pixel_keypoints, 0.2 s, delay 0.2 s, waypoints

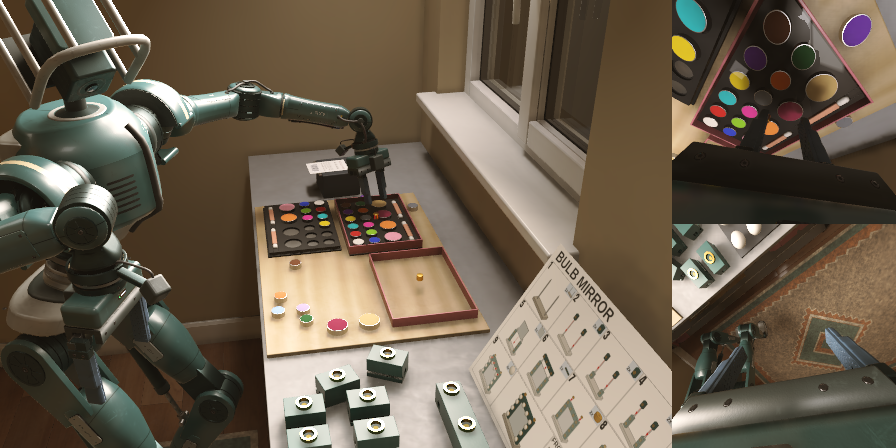R -275 175 870, 3 88 48, -21 47 -86, 110. L 105 -71 1806, 20 95 25, 79 -31 53, 42. Base. Camera 878, -3 -88 -48

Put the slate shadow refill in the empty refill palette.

L536391506555448510543460504 B500500500
